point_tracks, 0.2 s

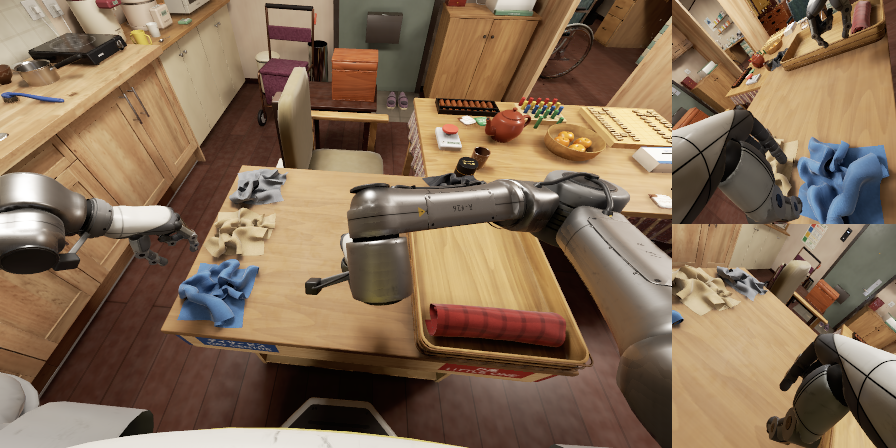R 32 103 565, 1 63 78, -7 -77 63, 21, tips 14 24 134, 17 75 135, 6 47 79, -11 44 70. L -334 63 576, 0 63 78, -80 47 -38, 28, tips 14 -20 134, 17 -81 136, 7 -47 80, -11 -43 71. Base. Camera 639, 0 -63 -77
0: (353.0, 238.6, 0.472)
1: (351.5, 281.5, 0.552)
2: (349.5, 263.9, 0.578)
3: (0.014, 0.024, 0.134)
4: (0.017, 0.075, 0.135)
5: (0.006, 0.047, 0.079)
6: (-0.011, 0.044, 0.070)
10: (145.9, 215.7, 0.483)
11: (165.1, 258.5, 0.567)
12: (188.0, 246.9, 0.585)
13: (0.014, -0.020, 0.134)
14: (0.017, -0.081, 0.136)
15: (0.007, -0.047, 0.080)
16: (-0.011, -0.043, 0.071)
base: (0.000, 0.000, 0.000)

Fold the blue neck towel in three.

0: (327.4, 239.8, 0.474)
1: (329.5, 284.0, 0.552)
2: (328.0, 263.5, 0.582)
3: (0.013, 0.020, 0.134)
4: (0.016, 0.081, 0.135)
5: (0.006, 0.047, 0.080)
6: (-0.010, 0.044, 0.071)
10: (142.2, 224.9, 0.480)
11: (161.2, 265.7, 0.565)
12: (185.1, 255.8, 0.581)
13: (0.013, -0.020, 0.134)
14: (0.016, -0.081, 0.136)
15: (0.007, -0.047, 0.081)
16: (-0.011, -0.043, 0.072)
